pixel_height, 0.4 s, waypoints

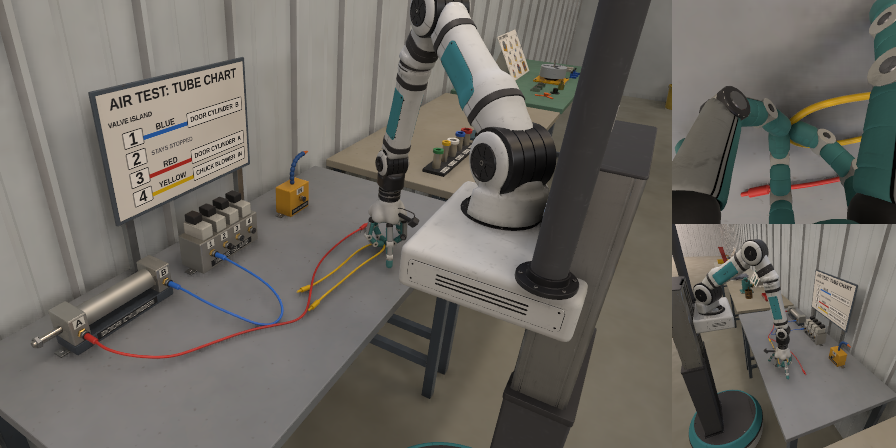R 161 751 1231, 0 100 -1, -96 0 27, 0, tips 0 -5 131, 94 -30 143, 7 9 133, -7 2 130, -95 -31 143. Base. Camera 771, 1 49 87, 100 -3 0

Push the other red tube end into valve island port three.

R398231018500500499502t500516484i495501502m487485484r511491486l496498497 B500500500
